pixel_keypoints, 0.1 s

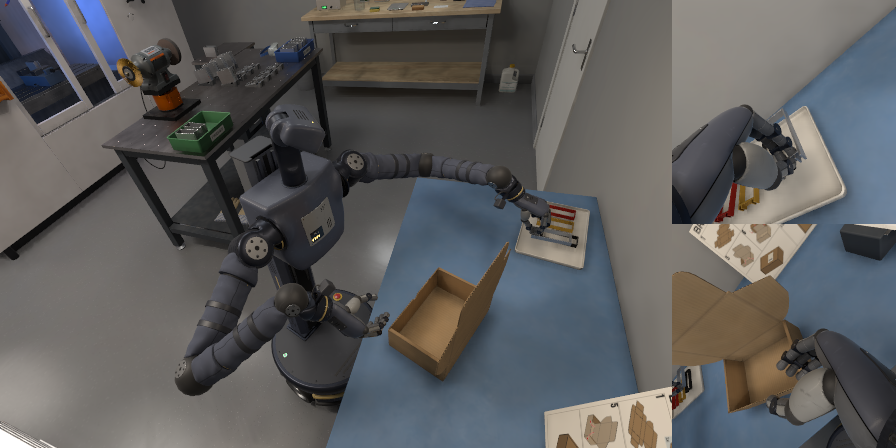R 102 202 864, 73 -23 65, 47 85 -23, 34, tips 15 23 125, 21 71 126, 4 71 125, -12 72 122, -28 73 109. L 646 22 1159, 30 76 58, -84 -9 54, 0, tips 16 -40 123, 23 -53 125, 6 -52 125, -10 -43 56, -22 -41 51. Base. Camera 1783, -12 -73 -67

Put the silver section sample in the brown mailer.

R506653500t500499500i500500500m500500500l500500500 L690463498685506500695509494t502481492i498510496m499509495r500499500l500500500 B500500500
